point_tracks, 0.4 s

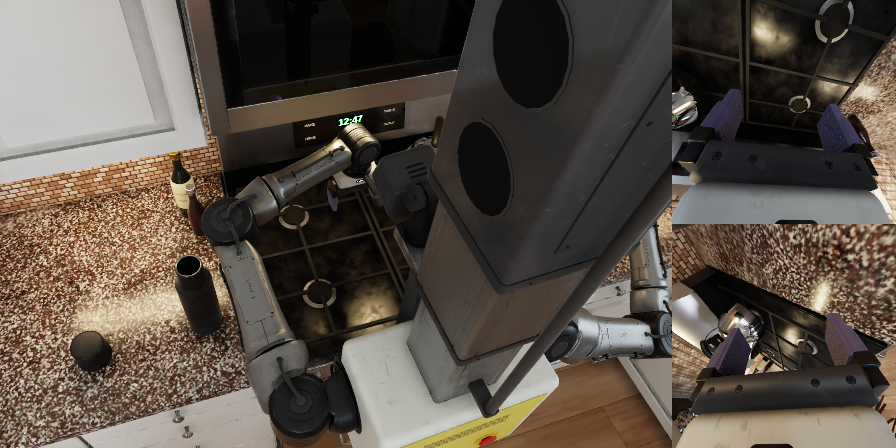R 645 -44 1466, -46 9 89, 33 94 7, 94. L 42 -65 1305, -4 61 80, -94 25 -23, 94. Camera 1271, 4 -60 -80
0: (613.6, 201.1, 1.360)
1: (567.0, 186.7, 1.462)
2: (579.4, 226.5, 1.470)
10: (355.7, 161.2, 1.210)
11: (330.0, 201.5, 1.292)
12: (374.1, 190.4, 1.318)

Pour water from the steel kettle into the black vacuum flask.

0: (559.7, 174.5, 1.409)
1: (513.5, 166.0, 1.502)
2: (530.1, 202.6, 1.516)
10: (311.0, 171.3, 1.185)
11: (289.3, 214.9, 1.262)
12: (331.6, 197.0, 1.300)
